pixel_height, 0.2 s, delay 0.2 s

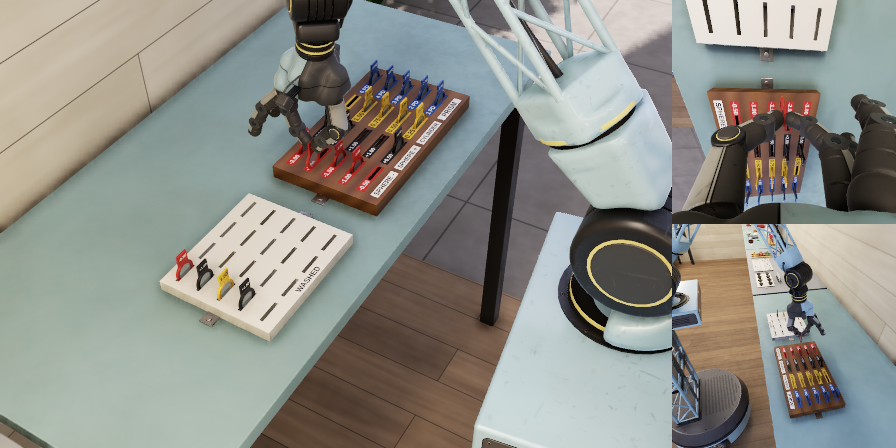R -76 887 1148, -8 100 5, -84 -10 53, 0, tips 0 -11 175, 30 95 176, 0 10 177, -30 97 176. Camera 996, -3 69 73, 100 4 0

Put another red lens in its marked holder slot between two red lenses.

R319123097501500500500t500508497i500500500m500486494r500500500
